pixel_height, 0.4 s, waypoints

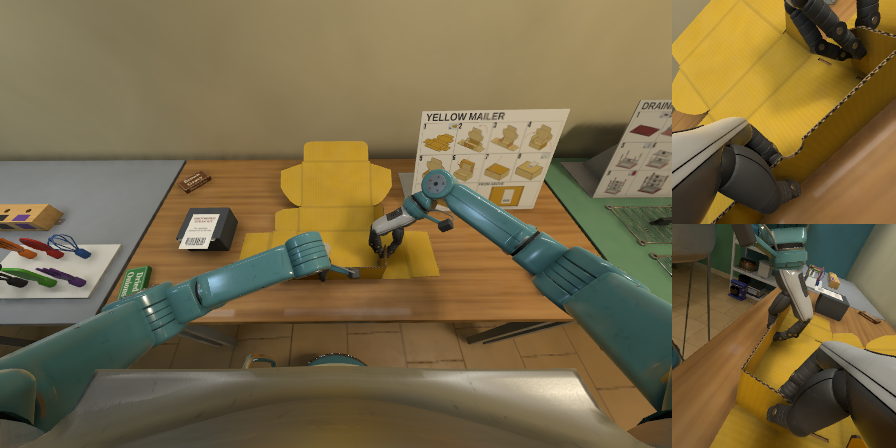R 128 541 285, -1 93 -36, -99 3 10, 0, tips 15 38 124, 18 50 125, 5 50 125. L -34 569 235, 0 97 -25, 0 -25 -97, 0, tips 15 -38 123, 19 -51 124, 4 -51 124. Base. Head 0 55. Camera 593, 0 82 58, 100 0 0

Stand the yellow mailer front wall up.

R382253051500500500500t503521492i502487494m499494497 L322276017499500500500t504472487i501517492m501508496 B500500500
